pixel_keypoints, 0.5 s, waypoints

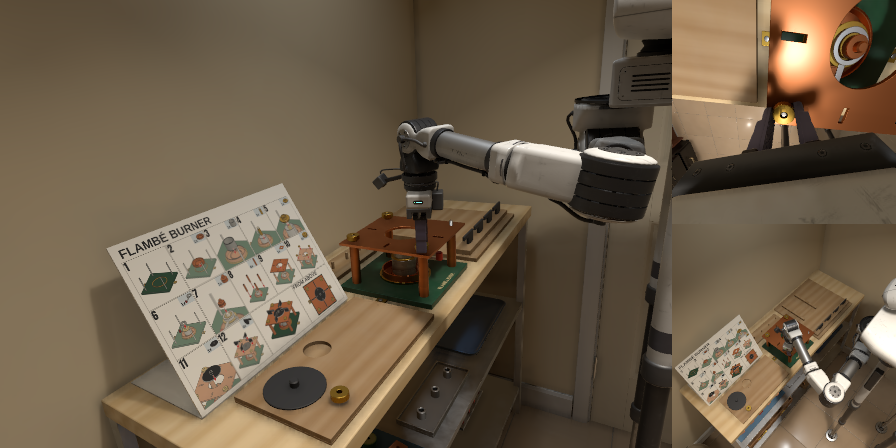R 180 41 936, 10 95 31, 24 -33 91, 28. Base. Camera 482, -10 -95 -31

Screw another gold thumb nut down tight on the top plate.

R582445499583535495586521503 B500500500
